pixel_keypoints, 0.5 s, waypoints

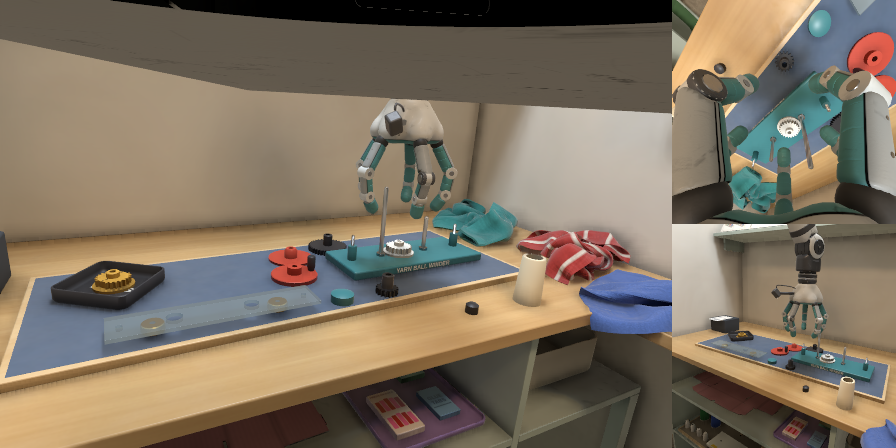R 98 -37 653, -5 96 28, -29 -28 92, 91, tips 0 -54 147, 51 -17 147, 32 43 147, -32 44 146, -51 -17 147. Camera 289, 5 -96 -27

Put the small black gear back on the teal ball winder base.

R563379458568520449545487468t500500500i500500500m500500500r501499500l500500500
